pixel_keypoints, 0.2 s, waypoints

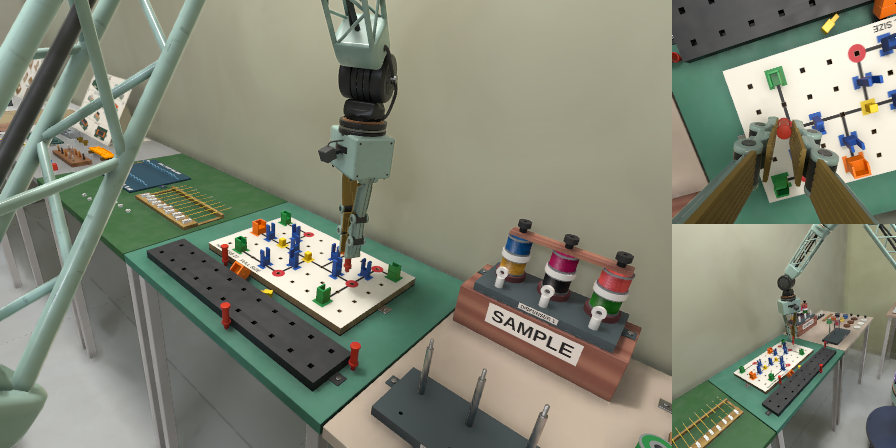R 30 44 883, -8 91 41, -39 -41 83, 17. Base. Camera 530, 7 -90 -43

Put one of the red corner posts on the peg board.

R524465535521545540515535532 B500500500
